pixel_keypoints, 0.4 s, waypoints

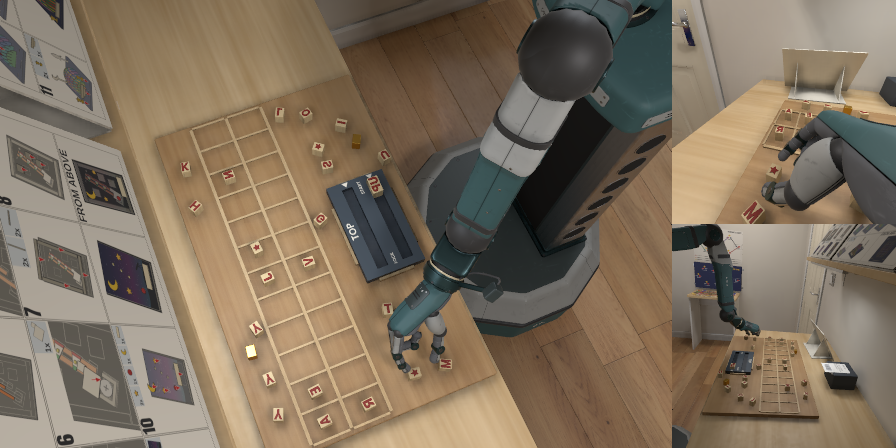R 135 220 1154, 17 86 49, -95 27 -14, 20, tips 15 23 124, 15 71 126, 6 44 74. Base. Camera 1206, 2 -39 -92

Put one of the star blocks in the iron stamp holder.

R567627507589709506564720506t500500500i500500500m500499499 B500500500
